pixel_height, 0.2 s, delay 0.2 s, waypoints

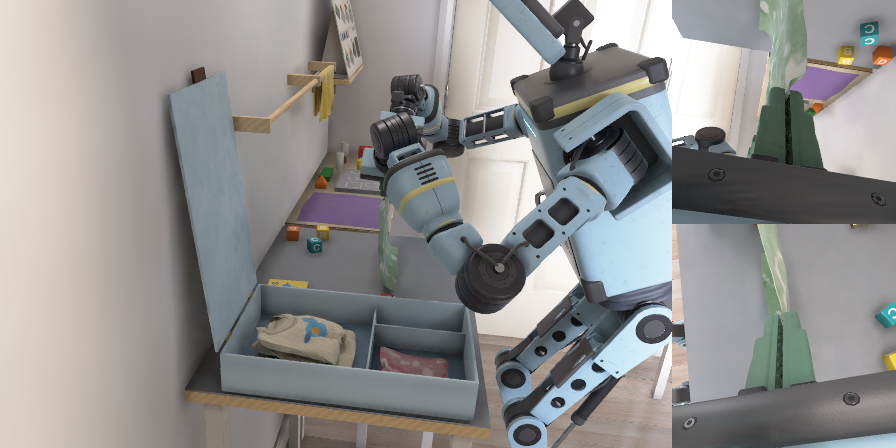R 159 404 1403, -16 74 -65, -99 -9 14, 2. L 122 409 1191, 4 74 67, -99 -8 14, 2. Base. Camera 648, 1 38 92, 100 -4 0

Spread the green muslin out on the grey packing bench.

R376174204500500500498 L366205199500499500498 B500500500
